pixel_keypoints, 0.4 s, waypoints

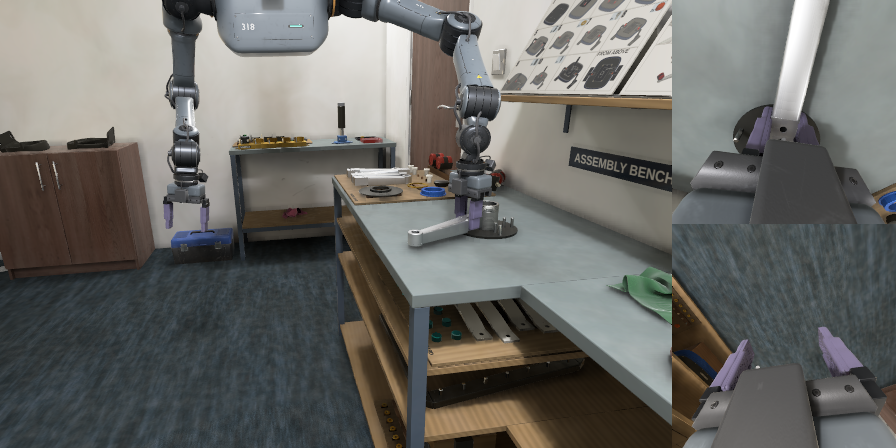R -438 4 1261, -8 96 25, -100 -9 4, 94. L 329 -5 1076, 3 95 30, -51 -25 83, 34. Base. Camera 363, -3 -95 -30

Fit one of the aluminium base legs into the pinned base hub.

R351441500 L632430503626499490633502515 B500500500
